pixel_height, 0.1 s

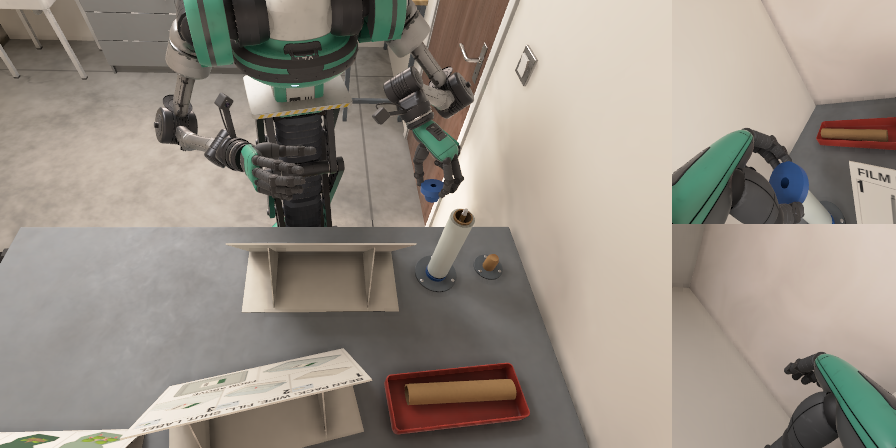R -38 498 512, 99 -11 -11, -14 -39 -91, 96, tips 15 -12 123, 21 106 124, 4 106 125, -13 107 122, -28 104 102. L 238 634 588, 7 97 -25, -74 22 64, 44, tips 15 -17 125, 24 -76 125, 6 -77 125, -10 -43 56, -22 -42 51. Base. Camera 987, 3 80 60, 100 -4 0

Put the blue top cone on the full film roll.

R303160489500500500500 L442184356506483503485t505454482i497524494m499524492r500500500l501500501
